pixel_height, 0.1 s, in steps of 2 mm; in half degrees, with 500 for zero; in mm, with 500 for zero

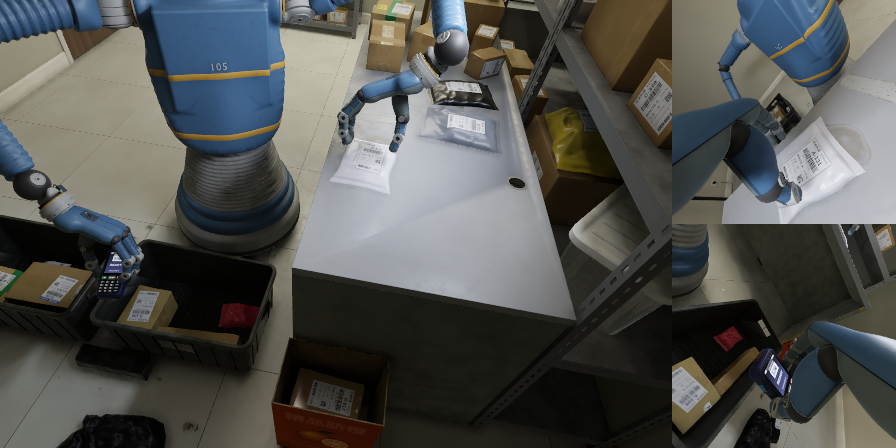R -598 1015 708, 4 91 -40, 100 -1 9, 66, tips 27 27 198, 37 120 200, 7 119 200, -22 113 194. L 152 663 955, -10 96 -26, 96 2 -26, 106, tips 26 -9 198, 37 -141 199, 7 -141 200, -22 -142 193. Camera 1497, 5 73 68, 100 -7 0

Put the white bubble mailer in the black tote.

R113269241500500500485t501518497i500488498m500493499r500500500 L371138417500500500502t500502500i500497499m500499500r500500501
